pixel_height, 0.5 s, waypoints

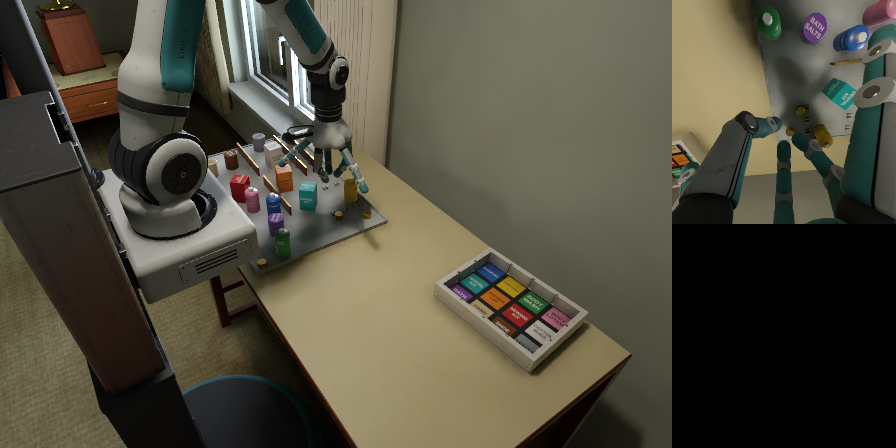R -15 606 916, 1 100 -1, 50 1 87, 20, tips 0 -18 147, 113 -37 129, 11 15 146, -11 15 146, -113 -37 129. Base. Camera 799, 0 64 77, 100 0 0

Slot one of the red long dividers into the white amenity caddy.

R313148157501530500499t500500500i499500500m500499500r500499500l501500500 B500500500
